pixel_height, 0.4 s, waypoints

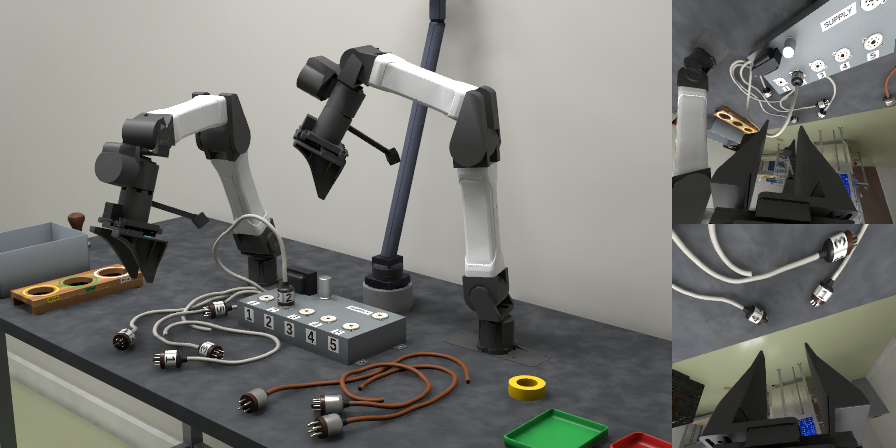R -352 546 1757, -21 94 -28, 65 -8 -76, 53. L -30 428 1880, -49 87 0, 3 2 -100, 39. Camera 692, 0 25 97, 100 2 0

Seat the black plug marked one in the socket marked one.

R169310095507561506499 L323190264500500500501
